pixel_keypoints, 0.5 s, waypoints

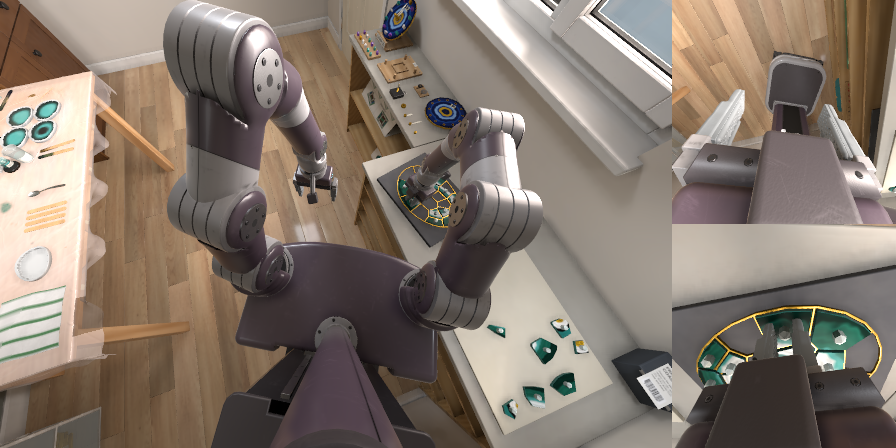R 297 -94 881, 0 37 93, -52 -79 32, 22. L -59 -96 705, 0 36 93, 99 16 -6, 94. Base. Camera 1587, 0 -36 -93

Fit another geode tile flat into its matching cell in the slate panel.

R588435475578464480574455476 L477420500 B500500500
